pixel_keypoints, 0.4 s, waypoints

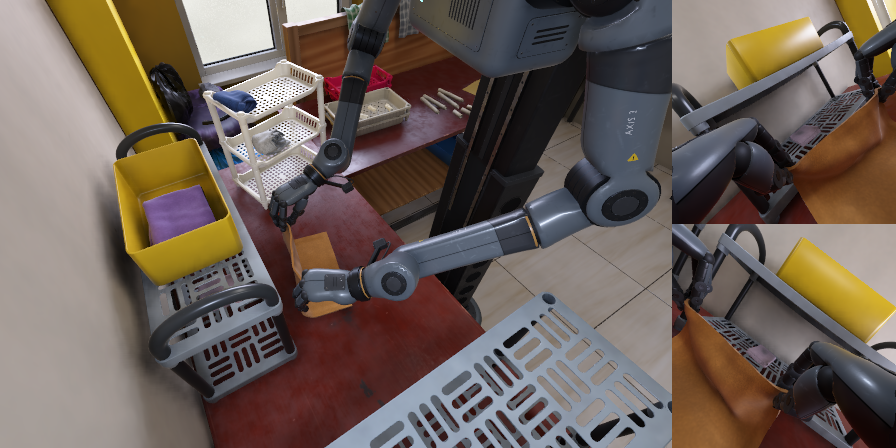R -134 3 857, -31 81 51, -77 10 -63, 0, tips 17 38 124, 24 52 125, 6 50 125, -13 47 121. L -63 154 712, -40 51 76, 91 24 33, 0, tips 15 -40 124, 24 -52 125, 6 -47 124, -13 -47 121. Base. Camera 743, -3 -66 -75

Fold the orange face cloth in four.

R470442520459499514453501513t502521492i499486494m500493496r500500500 L503574521482606515475604515t505479492i499514494m500504498r500500500 B500500500
